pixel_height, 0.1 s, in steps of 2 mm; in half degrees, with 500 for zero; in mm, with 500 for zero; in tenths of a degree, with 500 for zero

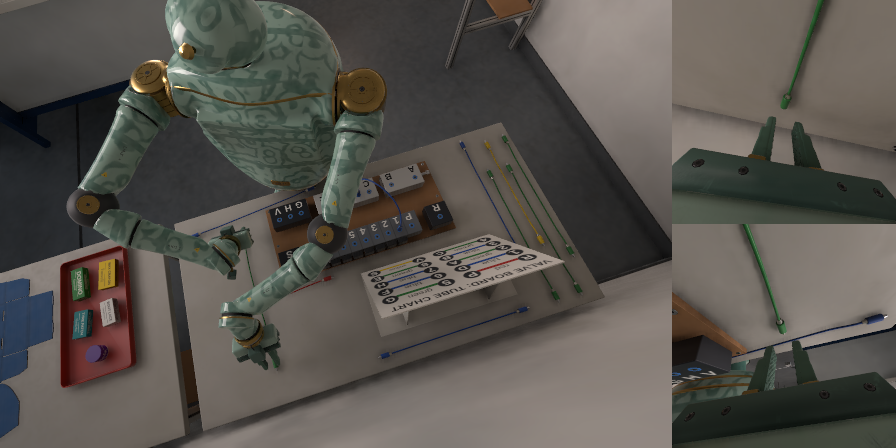R -374 924 301, -15 80 58, -97 0 -25, 24. L -245 925 -74, 21 81 -55, 94 -1 34, 24. Base. Camera 1801, -7 94 33, 100 7 0

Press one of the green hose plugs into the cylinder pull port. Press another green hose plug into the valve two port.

R239232429 L271361429500502500500 B500500500
